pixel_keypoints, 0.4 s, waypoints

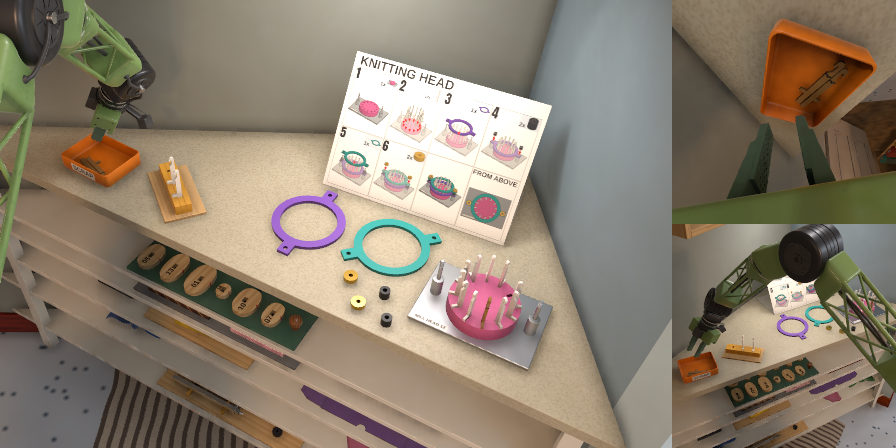R -527 -205 1494, -49 40 78, -9 86 -50, 30. Camera 1004, 5 -71 -70

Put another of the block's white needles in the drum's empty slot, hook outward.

R291298463284348461282365465
